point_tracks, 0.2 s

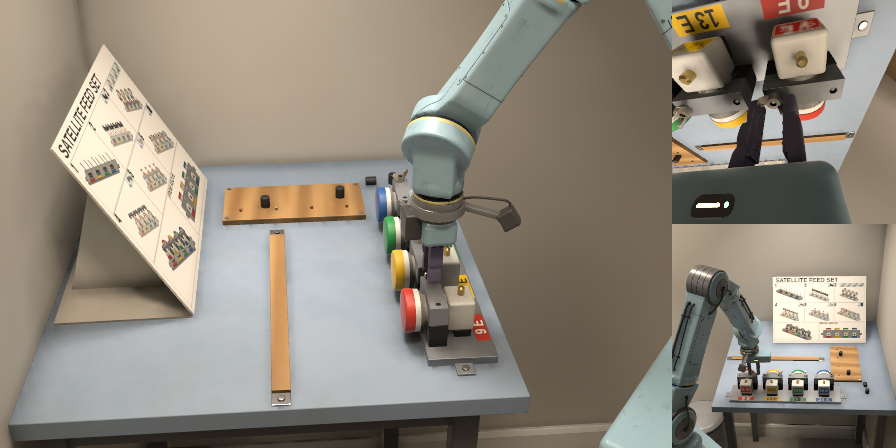R 128 63 1102, 0 87 49, 13 49 -86, 20. Base. Camera 692, -1 -87 -49
0: (437.2, 189.3, 1.043)
1: (428.7, 262.6, 1.119)
2: (435.7, 278.7, 1.085)
base: (0.000, 0.000, 0.000)

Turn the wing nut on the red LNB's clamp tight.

0: (435.8, 188.8, 1.042)
1: (430.2, 262.0, 1.118)
2: (431.4, 278.3, 1.084)
